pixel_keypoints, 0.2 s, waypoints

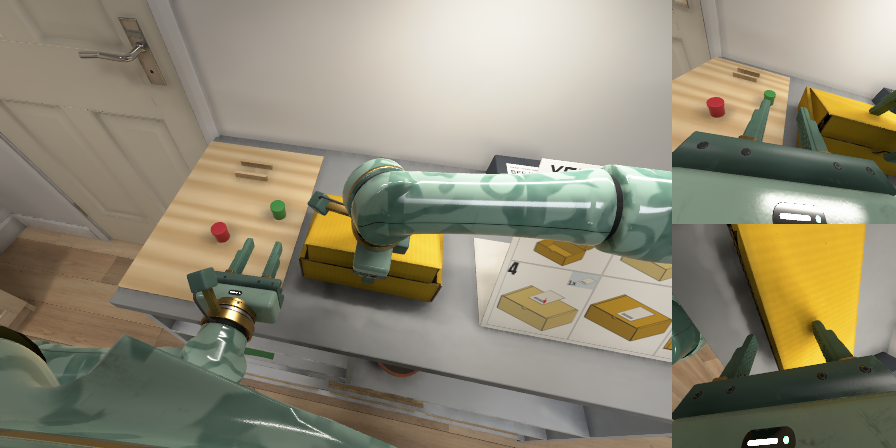R 61 50 534, 5 35 93, 20 -92 34, 77. L -122 41 528, 15 -66 73, 99 11 -11, 38. Base. Head 20 54. Camera 568, 0 -58 -81

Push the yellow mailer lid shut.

R540508515529591501538508514 L399628500445539499409532501 B500500500 E499500
